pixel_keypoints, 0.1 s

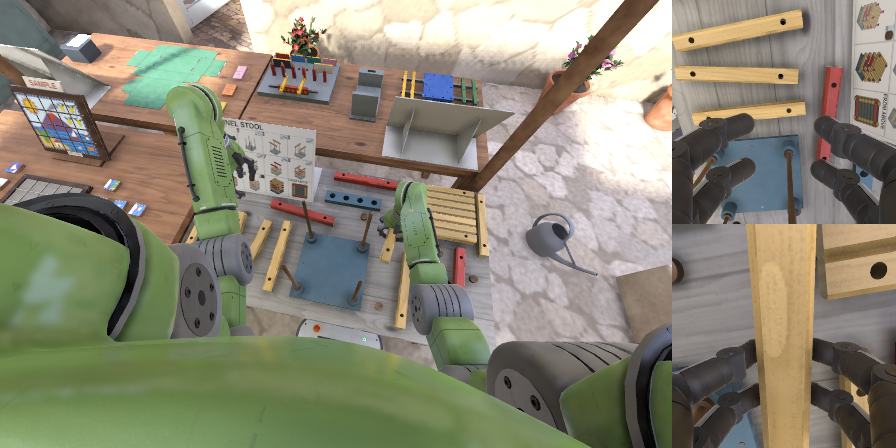R 206 33 894, 0 43 90, 94 30 -14, 27, tips 19 -21 145, 18 22 146, -18 22 146, -18 -21 146. L -274 -116 701, 0 44 90, 31 -85 42, 42, tips 18 29 147, 18 -29 147, -18 -29 146, -18 29 147. Base. Camera 910, 0 -44 -90

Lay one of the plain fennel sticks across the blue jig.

R569478453556499458565506457t500530485i500457475m500456475r500544474 L387396500409428497401449503t500500500i500500500m500500500r500500500 B500500500
